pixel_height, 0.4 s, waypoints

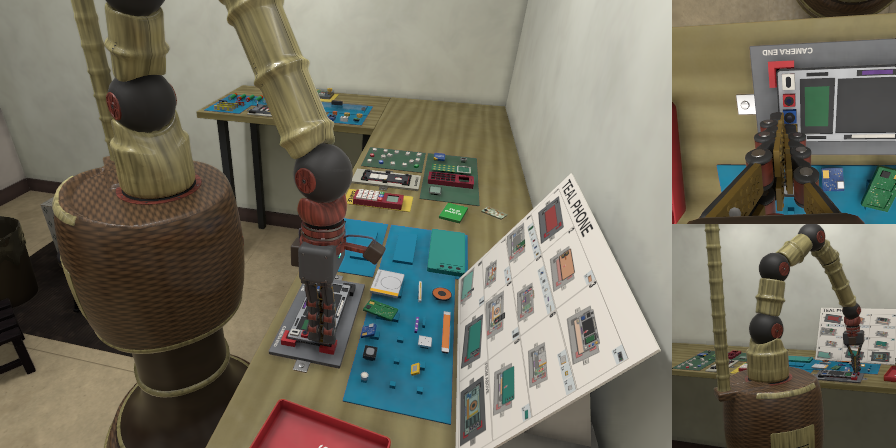R -13 537 556, 0 100 -8, 24 8 97, 0. Camera 577, 1 51 86, 100 -2 0

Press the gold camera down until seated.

R323331039501500502501
